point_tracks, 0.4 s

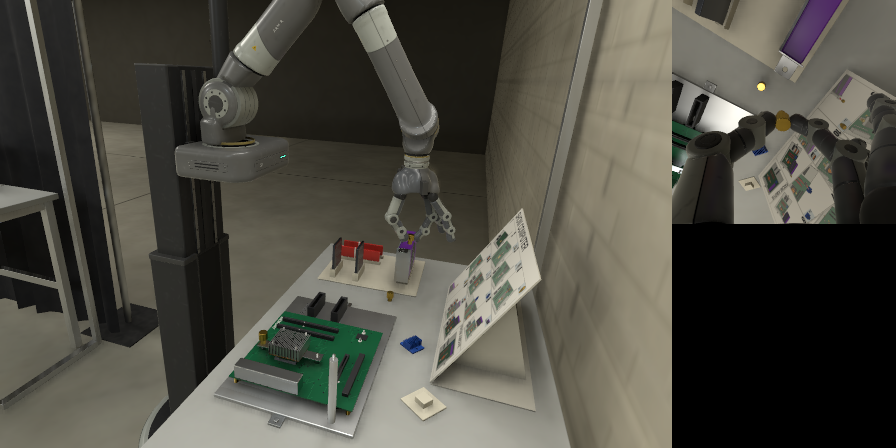R 195 24 1049, 0 94 34, 98 -6 18, 13, tips 0 -21 176, 30 99 175, 0 15 178, -30 95 176. Base. Camera 566, 3 -94 -34
0: (413.8, 187.2, 1.008)
1: (404.6, 232.8, 1.046)
2: (416.6, 231.9, 1.052)
3: (0.000, -0.021, 0.176)
4: (0.030, 0.099, 0.175)
5: (0.000, 0.015, 0.178)
6: (-0.030, 0.095, 0.176)
base: (0.000, 0.000, 0.000)

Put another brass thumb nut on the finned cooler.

0: (392.6, 198.5, 0.922)
1: (386.0, 247.7, 0.960)
2: (392.4, 245.8, 0.970)
3: (0.000, -0.014, 0.174)
5: (0.000, 0.006, 0.175)
6: (-0.030, 0.094, 0.176)
